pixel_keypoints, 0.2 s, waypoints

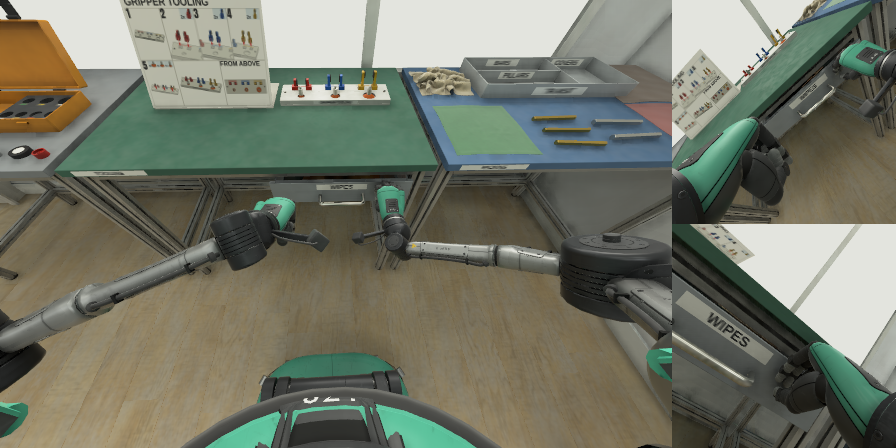R 135 -93 716, -3 -25 97, -3 -97 -25, 6, tips 15 36 124, 21 57 126, 4 57 125, -13 58 122, -28 60 109. L -105 17 516, -1 45 89, -9 89 -45, 0, tips 21 -44 80, 18 -48 124, 6 -43 75, -10 -40 66, -22 -38 60. Base. Head -3 46. Camera 1248, 1 -57 -82

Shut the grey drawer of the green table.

R550463504541462505541446502t500500500i500500500m500502501l500501500 L442468501t500500500i500500500m500500500r500500500l500500501 B500500500
